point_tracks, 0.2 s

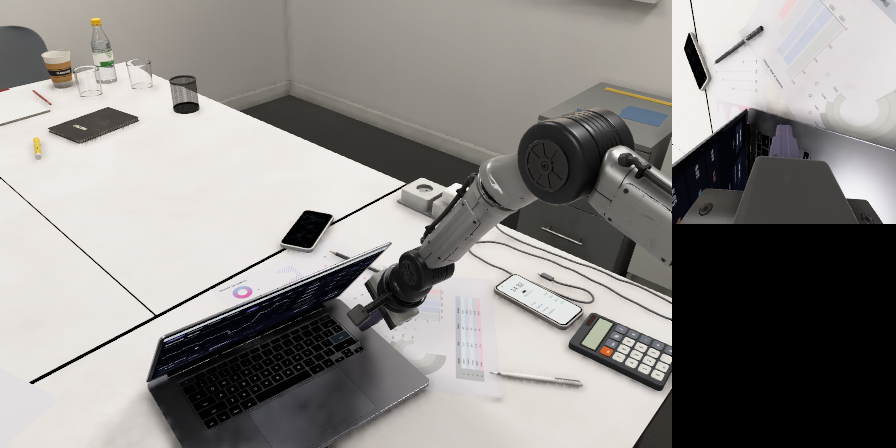R 48 164 986, -30 46 84, 48 83 -28, 0. Camera 694, 1 -85 -53
0: (391.1, 296.4, 0.885)
1: (360.6, 316.4, 0.988)
2: (366.5, 327.0, 0.983)

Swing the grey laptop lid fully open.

0: (391.0, 299.7, 0.888)
1: (360.5, 319.1, 0.992)
2: (366.4, 329.7, 0.986)
